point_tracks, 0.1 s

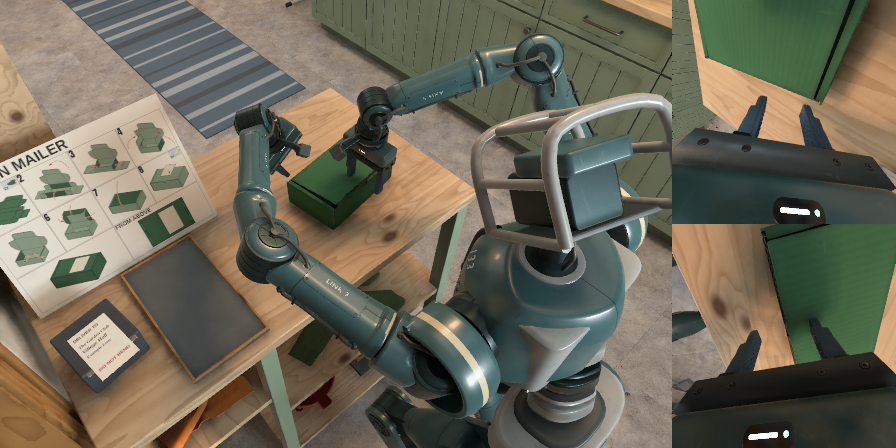R 65 -101 1146, -5 59 80, -76 -54 36, 68. L -102 -142 1177, 27 26 93, -60 80 -5, 47. Base. Camera 1761, -2 -63 -77
0: (369.2, 139.6, 1.049)
1: (379.3, 188.4, 1.130)
2: (348.8, 168.4, 1.162)
10: (270.9, 140.3, 1.066)
11: (282.3, 172.9, 1.176)
12: (299.7, 149.9, 1.179)
base: (0.000, 0.000, 0.000)

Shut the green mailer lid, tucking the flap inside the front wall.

0: (367.2, 141.7, 1.057)
1: (379.2, 190.6, 1.135)
2: (348.9, 171.6, 1.169)
10: (261.5, 142.1, 1.003)
11: (268.9, 174.8, 1.115)
12: (288.4, 153.9, 1.119)
